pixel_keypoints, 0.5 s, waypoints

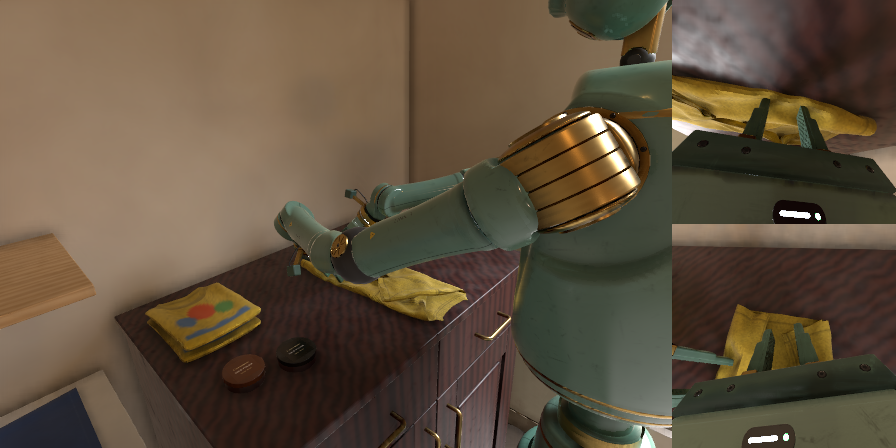R 6 62 1101, -62 59 51, 39 -33 86, 28. L -6 131 998, 42 66 62, -69 -21 69, 39. Base. Camera 487, -6 -94 -35

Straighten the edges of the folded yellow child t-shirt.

R527505512498548505502538506 L474535496488568502506581496 B500500500
